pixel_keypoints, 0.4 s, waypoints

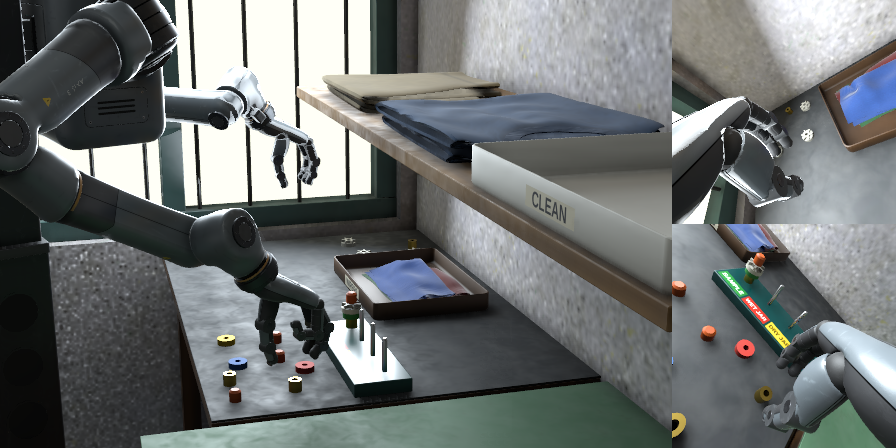R -65 188 1521, 2 97 24, 87 -14 48, 47, tips 17 14 124, 26 77 125, 6 79 125, -13 40 67. L -82 -92 2092, 5 96 27, -89 17 -41, 35, tips 17 -21 124, 26 -72 125, 6 -73 124, -15 -73 121. Base. Camera 633, -1 -97 -26

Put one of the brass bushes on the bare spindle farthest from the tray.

R452588501440707505468698498t501520497i499489499m500489498r500500498 L455345500448434501471428499t500500500i500500500m500500500r500500500 B500500500
